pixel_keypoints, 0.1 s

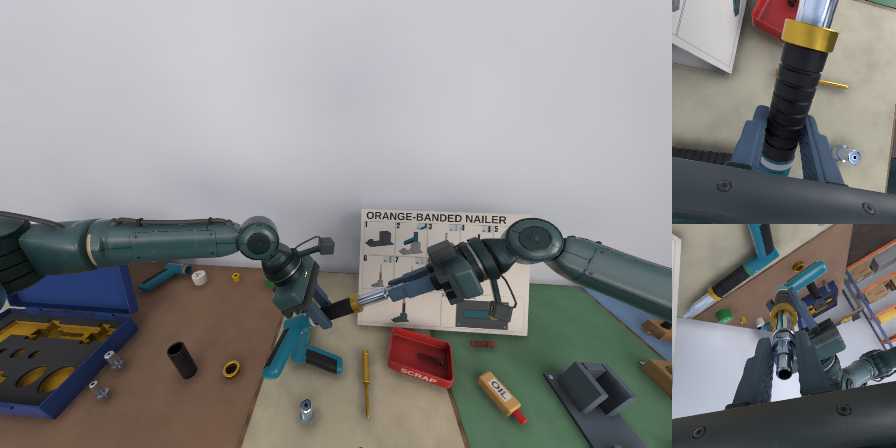R 107 116 397, -84 43 33, -24 24 -94, 21. L -19 181 449, 52 77 38, -10 50 -86, 29. Base. Camera 524, 0 -87 -50

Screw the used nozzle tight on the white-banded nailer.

R628558499560595475558596527 L454571497489639526490626471
